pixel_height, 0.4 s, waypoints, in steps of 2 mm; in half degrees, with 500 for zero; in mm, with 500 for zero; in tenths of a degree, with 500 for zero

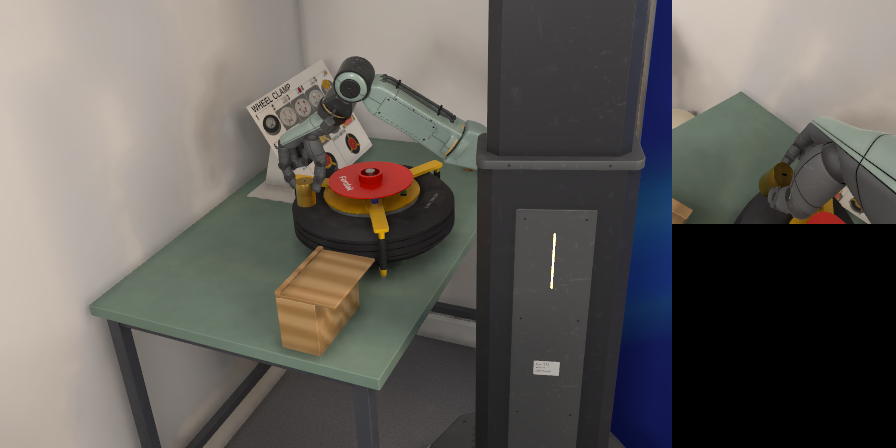R -121 679 1457, -1 100 0, -88 -1 47, 20, tips 19 29 149, 20 82 150, 8 54 76, -14 51 67. Base. Camera 1647, -4 47 88, 100 8 0

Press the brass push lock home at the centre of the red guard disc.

R354148495500529499485t501520495i503479494m500500500r500499501 B500500500
